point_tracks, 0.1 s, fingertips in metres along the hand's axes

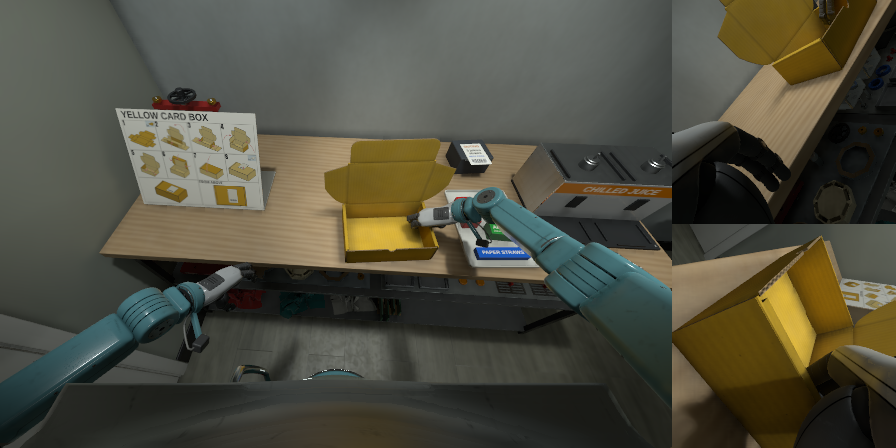R 272 4 789, 3 20 98, -100 -6 4, 31, tips 15 24 124, 21 69 125, 4 70 125. L -236 170 630, 7 48 88, -49 78 -38, 64, tips 15 -7 124, 21 -87 125, 4 -86 125. Base. Head 0 54. Camera 1431, 0 -58 -81
0: (435.4, 215.5, 0.672)
1: (429.8, 224.6, 0.788)
2: (413.5, 223.6, 0.790)
3 thumb: (0.015, 0.024, 0.124)
4 index: (0.021, 0.069, 0.125)
5 middle: (0.004, 0.070, 0.125)
10: (218.0, 277.2, 0.525)
11: (229.9, 306.0, 0.614)
12: (251.3, 276.5, 0.647)
13 thumb: (0.015, -0.007, 0.124)
14 index: (0.021, -0.087, 0.125)
15 middle: (0.004, -0.086, 0.125)
base: (0.000, 0.000, 0.000)
head: (0.000, 0.950)

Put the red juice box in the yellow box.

0: (435.6, 215.0, 0.670)
1: (430.1, 224.3, 0.786)
2: (413.5, 223.3, 0.789)
4 index: (0.021, 0.070, 0.125)
10: (218.0, 277.2, 0.525)
11: (229.9, 306.1, 0.614)
12: (251.3, 276.4, 0.647)
